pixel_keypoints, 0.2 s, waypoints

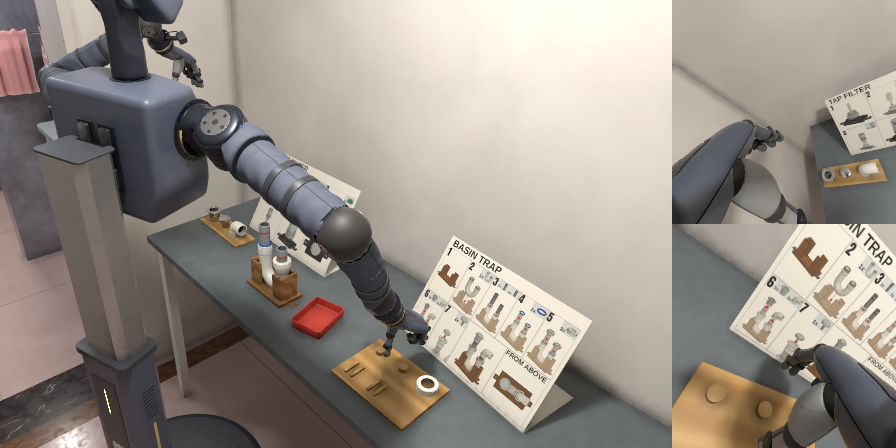R 169 302 1324, -4 87 50, 85 -24 47, 84, tips 15 -3 124, 24 96 126, 6 96 125, -10 40 66, -21 40 59. L -453 -413 1606, -3 87 50, -48 42 -77, 96, tips 15 12 123, 21 -106 124, 4 -106 125, -13 -107 122, -28 -104 102. Base. Camera 1001, 3 -87 -50

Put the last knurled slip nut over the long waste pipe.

R586641471560708474599689471t500500500i500500500m500501500r500500499l500500500 L346235500 B500500500
